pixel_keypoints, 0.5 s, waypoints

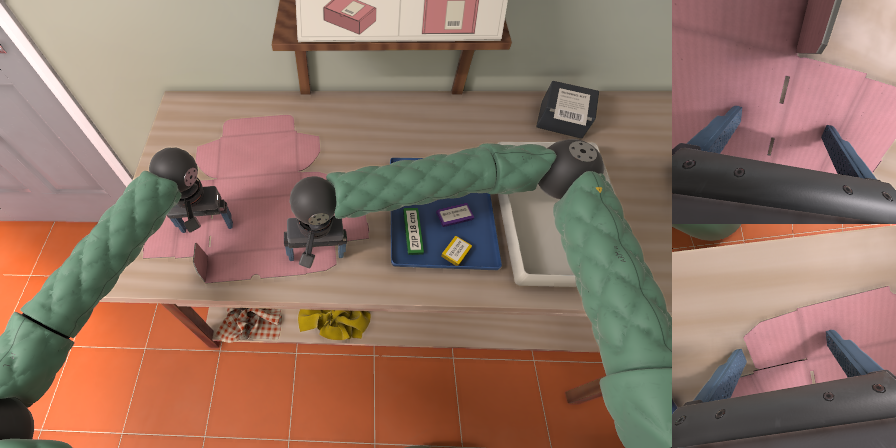R -45 66 938, -2 52 85, -100 6 -6, 100. L -308 2 994, 4 51 86, -100 9 -1, 100. Base. Camera 856, -3 -52 -86

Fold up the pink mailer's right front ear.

R475503506503542505450547506 L355462510347507509396501509 B500500500
